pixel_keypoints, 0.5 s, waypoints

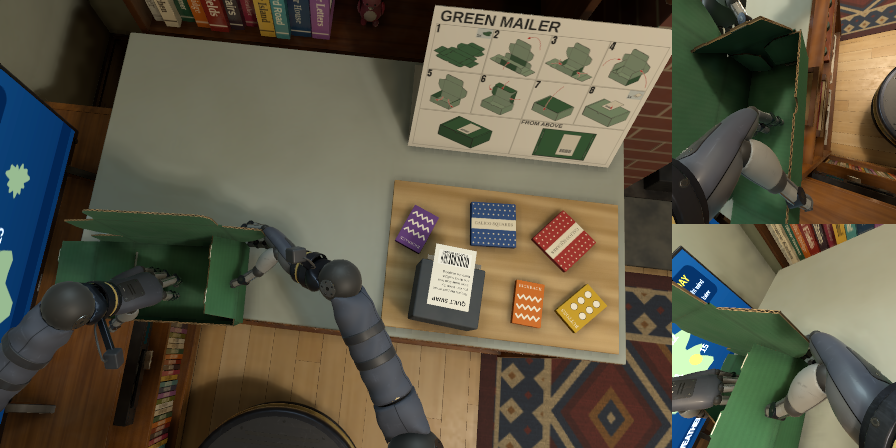R -189 63 982, -90 32 31, -14 -86 49, 81, tips 12 -2 124, 20 94 126, 4 95 126, -12 97 121, -28 91 109. L -361 160 1011, -26 36 90, -80 44 -41, 96, tips 19 21 119, 21 -104 125, 0 -116 122, -12 -107 122, -28 -103 103. Base. Camera 1214, 0 -24 -97

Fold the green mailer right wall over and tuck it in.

R453532505394585508397516502t504501501i500499500m500498500r500499501l501502499 L312599516284647510341605513t497498501i500500500m502488497r500500500l500499499 B500500500
